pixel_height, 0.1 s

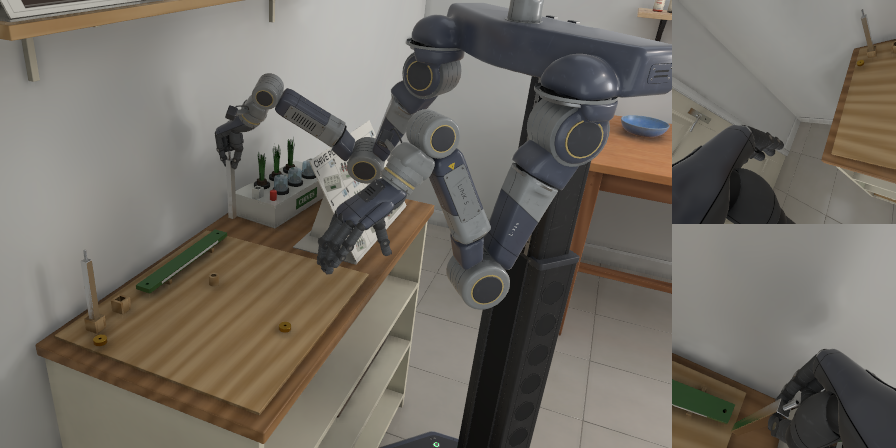R -248 595 1523, -1 100 -1, -84 0 55, 4, tips 15 32 124, 16 58 125, 7 45 62, -10 42 56, -22 41 51. L 59 508 905, 0 100 -1, 91 0 41, 96, tips 15 12 123, 21 -106 124, 4 -106 125, -13 -107 122, -28 -104 102. Base. Camera 835, 2 45 89, 100 -5 0

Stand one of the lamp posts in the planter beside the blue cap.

R228162242500500500496t501514495i502486495m500500500r500500500l500500500 L355256326500500500500 B483487470
